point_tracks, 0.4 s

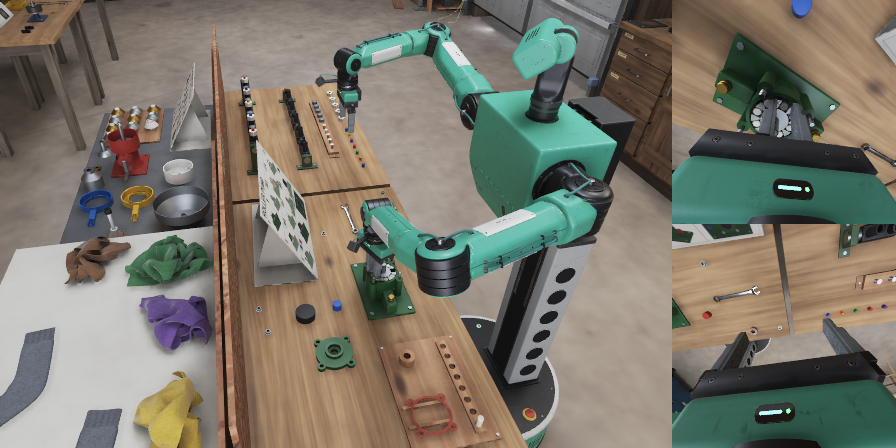R 37 -354 1718, 0 78 62, -22 -61 77, 110. L 108 133 1441, -1 79 62, -56 -51 65, 21. Base. Camera 1083, 1 -78 -62
0: (346.4, 86.8, 1.644)
1: (350.4, 128.8, 1.669)
2: (341.5, 111.8, 1.768)
10: (374.8, 237.0, 1.367)
11: (368.2, 265.1, 1.454)
12: (376.9, 273.1, 1.428)
base: (0.000, 0.000, 0.000)

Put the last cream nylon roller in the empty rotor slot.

0: (346.5, 86.8, 1.644)
1: (350.4, 128.8, 1.669)
2: (341.5, 111.8, 1.768)
10: (378.3, 231.3, 1.335)
11: (371.4, 260.4, 1.422)
12: (380.5, 268.4, 1.396)
